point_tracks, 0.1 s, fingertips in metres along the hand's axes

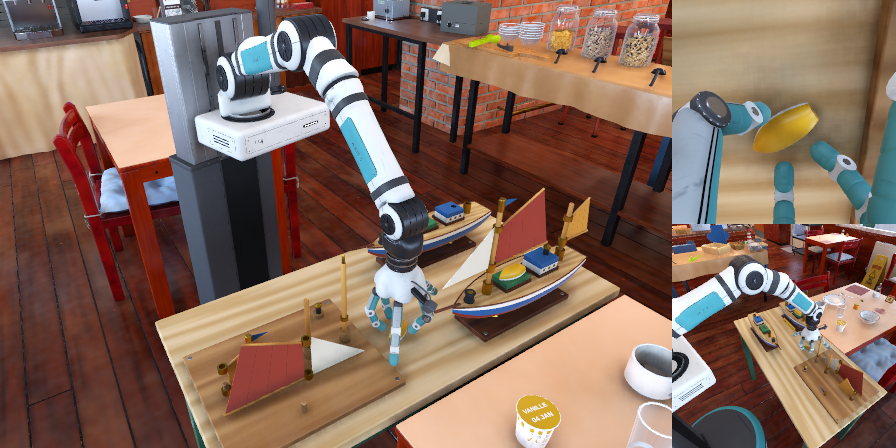R 128 204 1016, 2 85 52, -88 -23 42, 47, tips 0 -31 147, 112 -37 129, 19 26 147, -18 25 146, -113 -36 129. Base. Camera 713, -2 -86 -51
0: (399.6, 275.3, 0.953)
1: (412.3, 326.8, 1.002)
2: (382.1, 316.6, 1.030)
3 thumb: (0.000, -0.031, 0.147)
4 index: (0.112, -0.037, 0.129)
5 middle: (0.019, 0.026, 0.147)
6 ring: (-0.018, 0.025, 0.146)
7 little: (-0.113, -0.036, 0.129)
base: (0.000, 0.000, 0.000)

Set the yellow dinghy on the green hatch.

0: (399.2, 279.0, 0.958)
1: (409.7, 329.4, 1.008)
2: (384.0, 320.7, 1.032)
3 thumb: (0.000, -0.026, 0.147)
4 index: (0.113, -0.037, 0.129)
5 middle: (0.016, 0.022, 0.147)
6 ring: (-0.016, 0.022, 0.146)
7 little: (-0.112, -0.036, 0.130)
